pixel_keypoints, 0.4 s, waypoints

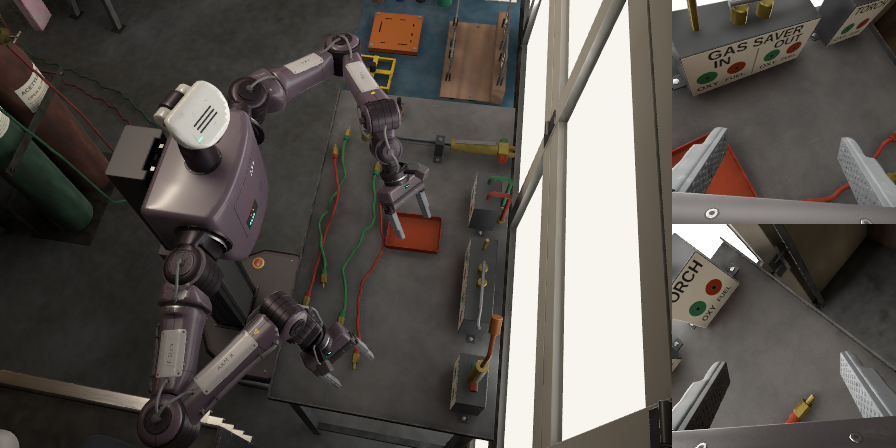R 37 327 1305, 57 58 58, -75 66 7, 89. L 192 -2 1434, 36 85 39, -71 52 -47, 89. Base. Camera 1493, -7 -45 -89

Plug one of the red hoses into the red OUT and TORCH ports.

R488663515533683517498721516 L556441506564517512583479514 B500500500
